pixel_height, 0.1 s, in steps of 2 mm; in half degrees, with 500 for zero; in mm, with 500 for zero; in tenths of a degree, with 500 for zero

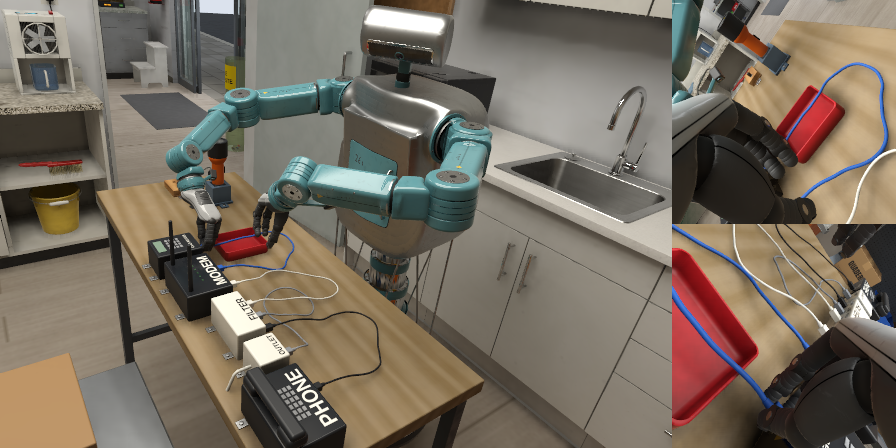R -261 627 1034, -8 99 -12, 69 -3 -72, 5, tips 16 35 124, 22 54 127, 0 55 126. L -102 537 945, -17 99 0, 46 8 -88, 31, tips 15 -24 124, 21 -70 125, 4 -70 126. Base. Camera 1520, 5 46 89, 99 -10 0

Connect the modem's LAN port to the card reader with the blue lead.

R204244447500500500495t503534484i497475487m504487493 L265236491500500500499t500500500i500499500m500500500 B500500500
